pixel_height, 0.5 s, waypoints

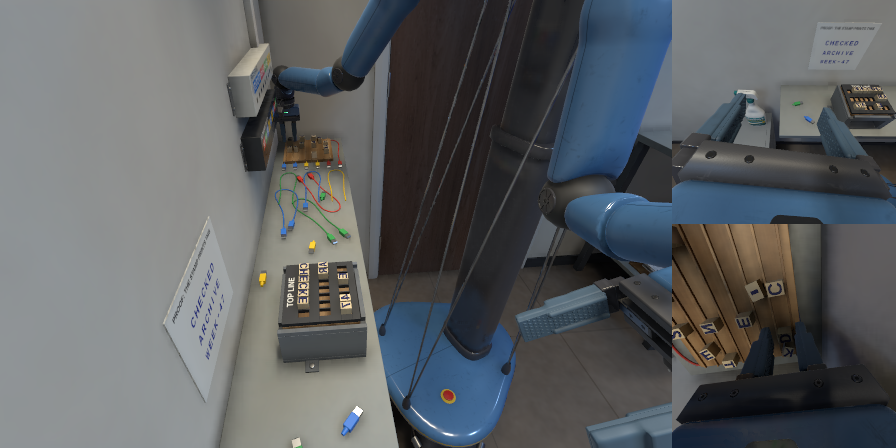R -198 506 1260, 0 100 0, -100 0 -8, 30. L 173 260 146, -90 42 -6, 1 16 99, 94. Base. Camera 552, -2 59 80, 100 3 0

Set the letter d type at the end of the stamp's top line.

R289140035500501500483 L565372292 B500500500
